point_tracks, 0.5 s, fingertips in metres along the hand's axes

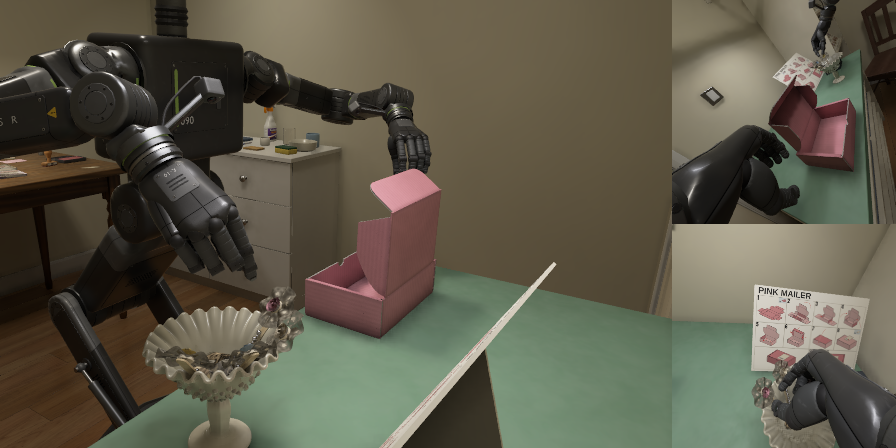R -107 47 597, 34 79 51, 55 27 -79, 5, tips 15 32 124, 16 62 126, 6 44 74, -10 41 66, -22 39 59. L 144 -103 1141, 1 100 -2, -14 2 99, 40, tips 15 -19 124, 21 -75 125, 4 -74 125, -12 -75 122, -28 -77 109. Base. Camera 1209, 3 -96 -29
0: (190.9, 177.0, 0.536)
1: (236.9, 260.6, 0.607)
2: (246.1, 268.1, 0.587)
3 thumb: (0.015, 0.032, 0.124)
4 index: (0.016, 0.062, 0.126)
5 middle: (0.006, 0.044, 0.074)
6 ring: (-0.010, 0.041, 0.066)
7 little: (-0.022, 0.039, 0.059)
10: (399.7, 121.1, 1.143)
11: (397.1, 177.2, 1.171)
12: (404.3, 174.2, 1.112)
13 thumb: (0.015, -0.019, 0.124)
14 index: (0.021, -0.075, 0.125)
15 middle: (0.004, -0.074, 0.125)
16 ring: (-0.012, -0.075, 0.122)
17 little: (-0.028, -0.077, 0.109)
base: (0.000, 0.000, 0.000)

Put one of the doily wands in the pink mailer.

0: (170.9, 191.5, 0.520)
1: (220.4, 279.1, 0.586)
2: (227.6, 287.5, 0.565)
4 index: (0.015, 0.061, 0.126)
5 middle: (0.006, 0.043, 0.075)
7 little: (-0.021, 0.039, 0.060)
10: (399.5, 121.3, 1.143)
11: (396.9, 177.4, 1.171)
12: (404.2, 174.5, 1.111)
13 thumb: (0.014, -0.019, 0.124)
14 index: (0.021, -0.074, 0.125)
